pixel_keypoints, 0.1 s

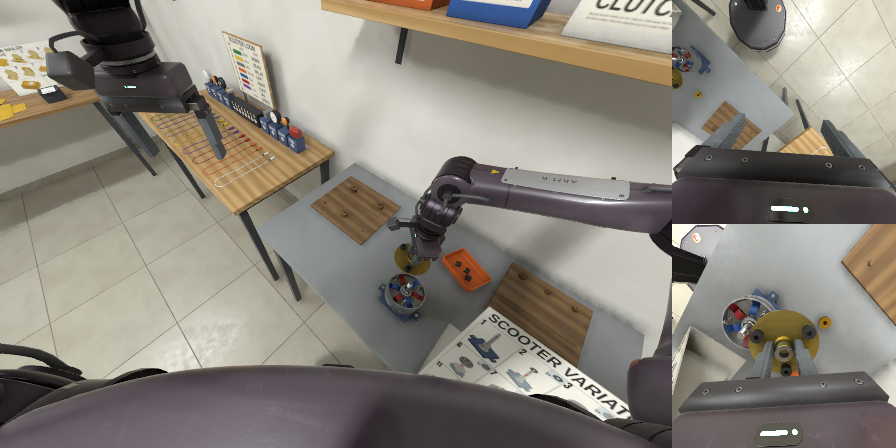R 223 91 643, 1 60 80, 0 -80 60, 29. L -258 -128 382, 0 61 79, -100 -4 3, 110. Base. Camera 756, 0 -61 -80

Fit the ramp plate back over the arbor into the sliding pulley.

R590529451578569470575559444 L299266499312386500386389500 B500500500
